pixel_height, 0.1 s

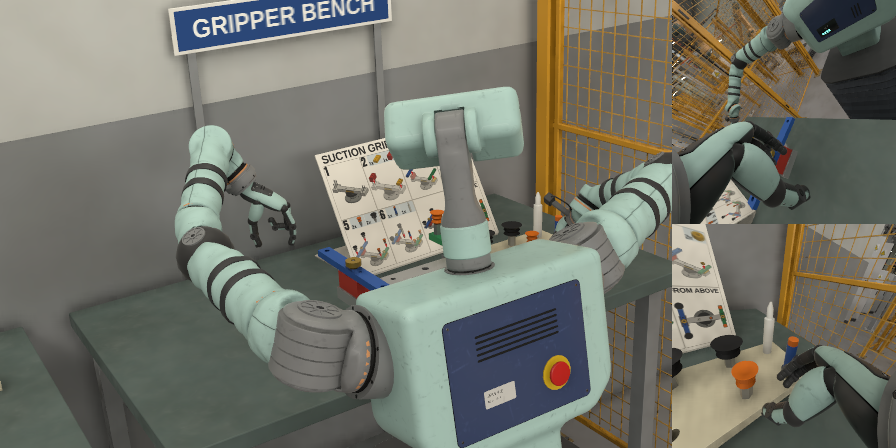R 432 790 1874, -51 81 30, 51 0 86, 33, tips 13 17 105, 17 62 106, 3 62 106. L -157 611 1542, 0 100 0, -100 0 2, 31, tips 13 -9 104, 13 -70 105, 6 -37 62. Base. Camera 845, -3 36 93, 100 7 0

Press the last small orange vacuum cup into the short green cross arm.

R551241055500500500501t500500500i500499500 L274240234t501500500i500500500m500500500
